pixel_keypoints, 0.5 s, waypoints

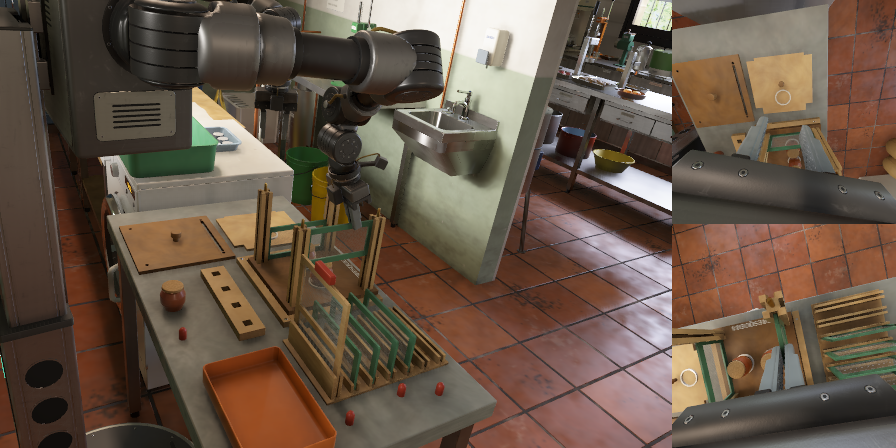R 43 -4 1239, 18 79 59, 50 44 -74, 5. L -171 -244 1462, -12 89 45, 98 4 20, 45. Base. Camera 762, 12 -89 -45

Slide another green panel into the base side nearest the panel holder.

R503487534510544530514549534 L440299500 B500500500
